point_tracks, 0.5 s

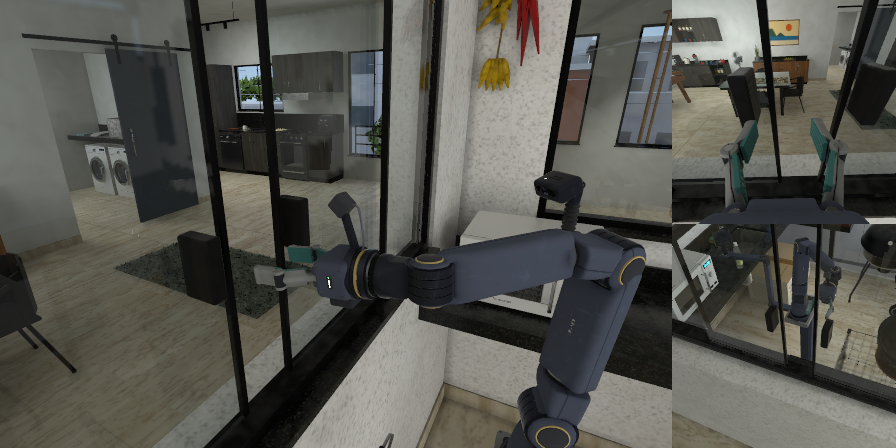R -84 59 564, -85 -4 52, 50 -31 81, 67. Camera 1691, -2 -94 -34
0: (349.1, 270.6, 0.501)
1: (259.0, 274.8, 0.528)
2: (295.6, 251.6, 0.599)

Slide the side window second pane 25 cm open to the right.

0: (379.3, 218.1, 0.583)
1: (307.8, 248.9, 0.618)
2: (334.6, 231.5, 0.688)
